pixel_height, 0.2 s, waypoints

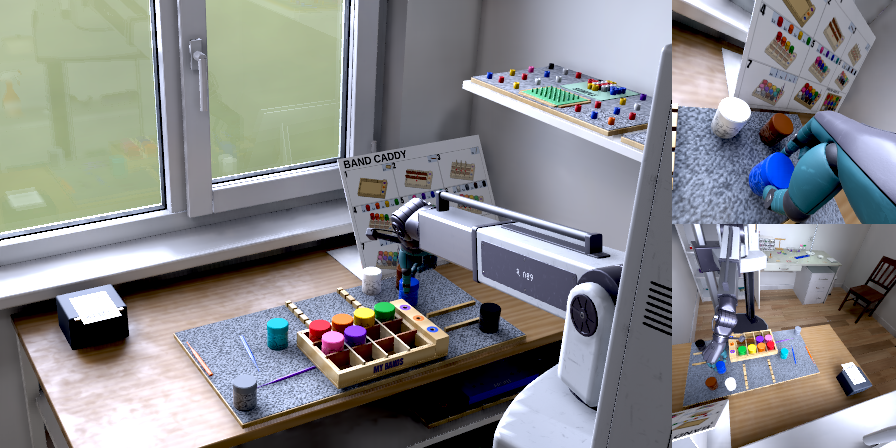R 187 929 1743, 0 100 0, 26 0 96, 20, tips 15 18 122, 15 71 123, 6 34 83, -8 30 74, -17 31 66. Base. Camera 1000, 1 41 91, 100 -3 0

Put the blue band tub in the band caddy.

R408268108500500500484t501518496i501484497m500498497r500499498l501499497 B500500500
